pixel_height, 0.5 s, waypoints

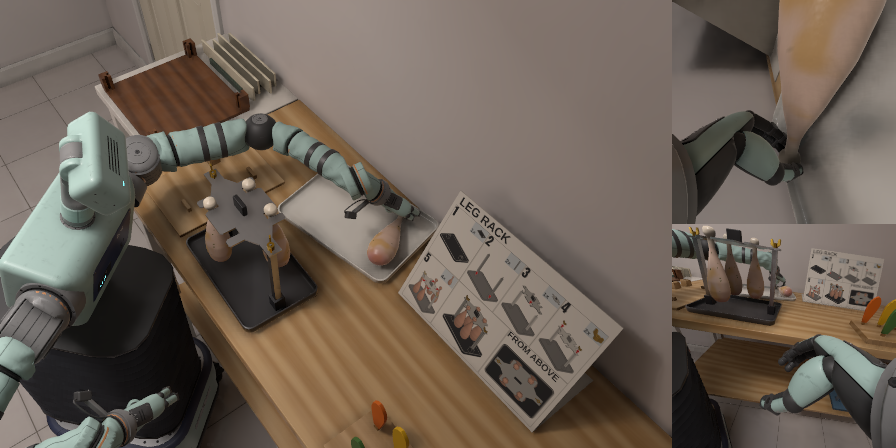R -372 1192 534, -22 80 56, 93 0 36, 46, tips 12 10 105, 18 68 105, 4 69 105. L 170 1239 1058, 23 85 47, -90 1 43, 23, tips 12 -20 104, 17 -54 105, 4 -57 105. Base. Camera 1262, 0 77 64, 100 0 0

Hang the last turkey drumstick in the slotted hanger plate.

R151397070t500499500i500500500m500500500 L380209023500446501485t502484496i500509497m500507498 B500500500
